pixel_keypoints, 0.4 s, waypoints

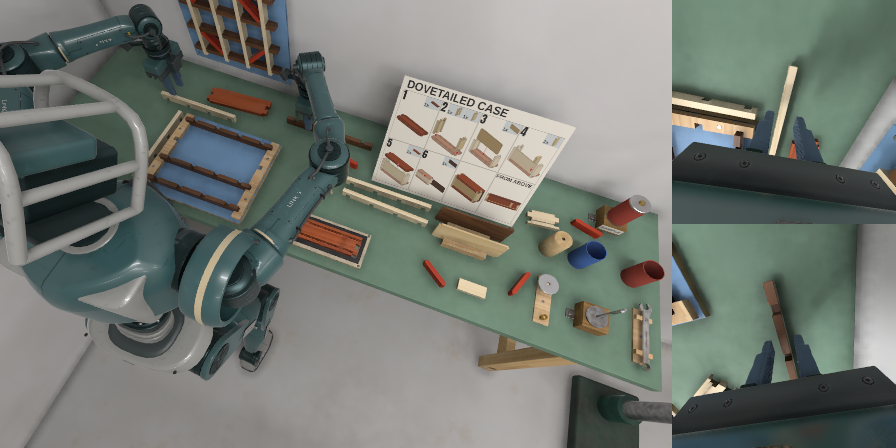R -77 -312 1085, -6 41 91, 35 -85 40, 28. L -481 -413 1071, -6 41 91, 35 -85 40, 28. Base. Camera 1783, 6 -41 -91

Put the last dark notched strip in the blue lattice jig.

R474311520473356524475349513 L324243500
